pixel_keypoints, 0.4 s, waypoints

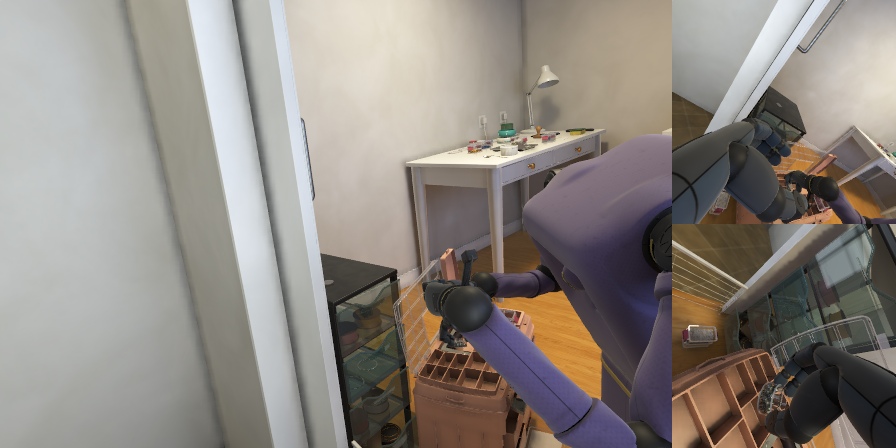R 351 330 1315, 32 80 50, -93 17 32, 27, tips 15 16 105, 26 59 107, 7 59 107. L 232 122 892, 63 -3 78, 77 -15 -62, 45, tips 16 -10 106, 26 -71 107, 7 -71 107. Camera 1142, -13 -96 -25

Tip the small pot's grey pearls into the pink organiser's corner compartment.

R612625500626669502614670498t503514497i500492497m500495498 L589606500634591498602594502t500500500i500500500m500500500
